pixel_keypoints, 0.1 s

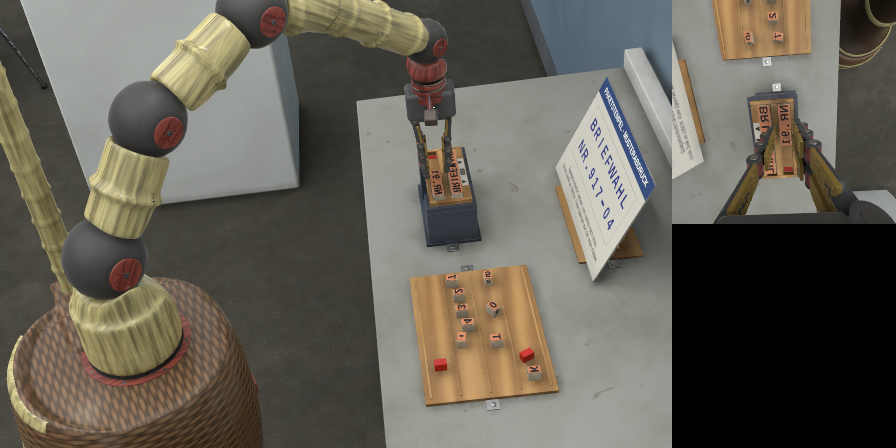R 198 -120 2008, 14 76 64, -99 11 8, 26. Camera 1385, -13 -75 -64

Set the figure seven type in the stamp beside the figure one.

R597361477614434478590438478
